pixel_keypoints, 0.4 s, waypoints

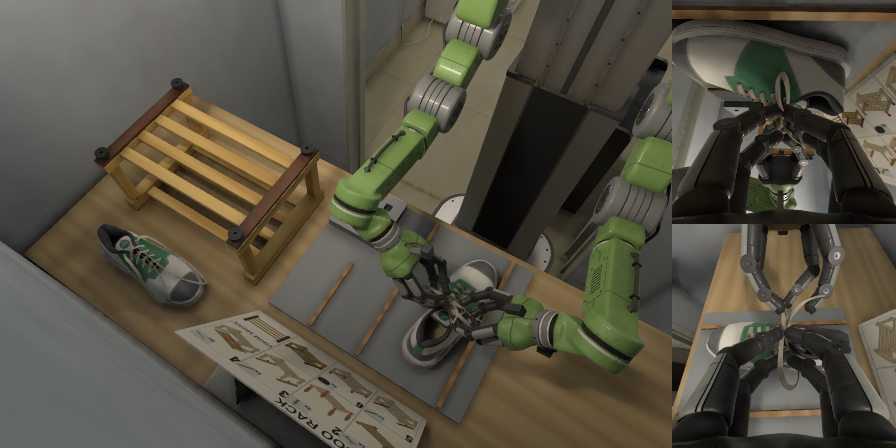R 195 132 932, 64 68 35, -56 73 -39, 0, tips 19 -8 146, 18 8 147, -18 10 146, -18 -9 147. L 251 167 909, -58 -2 81, -56 73 -38, 0, tips 18 3 143, 18 -8 144, -18 -8 147, -18 31 147. Base. Camera 1024, -4 -49 -87

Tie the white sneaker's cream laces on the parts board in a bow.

R564535501603590501598602501t500500500i500500500m500500500r500500500 L687648500628636500633624500t500493496i500512494m500501499r500500500 B500500500
